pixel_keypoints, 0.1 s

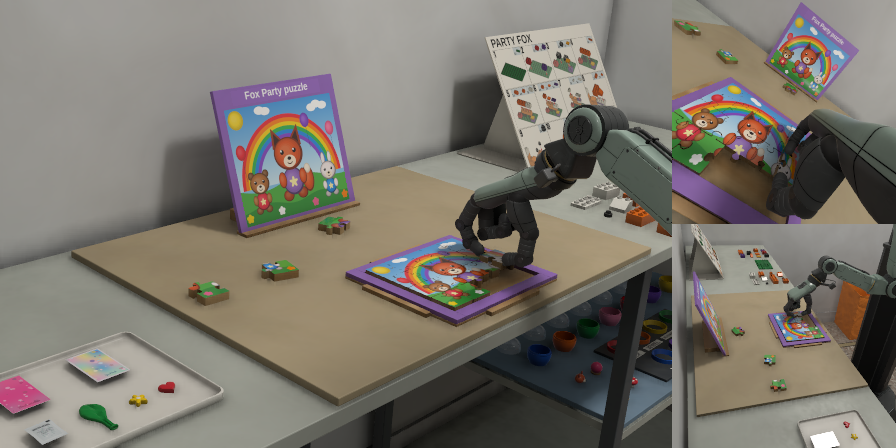R 241 56 1486, -8 94 32, -71 -28 64, 21, tips 23 28 129, 23 82 131, 8 54 75, -13 52 67. Base. Camera 585, 6 -94 -35

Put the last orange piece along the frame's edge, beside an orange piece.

R664443501661559504647551497t500511496i502488495m500499501r500499501 B500500500
